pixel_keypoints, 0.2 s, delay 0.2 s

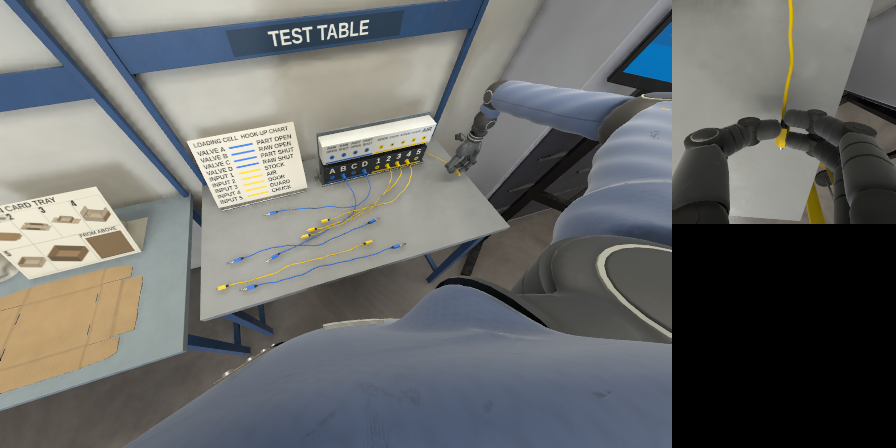R 580 -259 1086, 2 55 84, 93 -32 19, 3, tips 0 -15 159, 15 9 160, -15 13 161. Base. Head -17 57. Camera 840, 0 -53 -85

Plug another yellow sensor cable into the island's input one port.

R639397454625428459627427457t500522485i500483489m500480488 B500500500 E501500
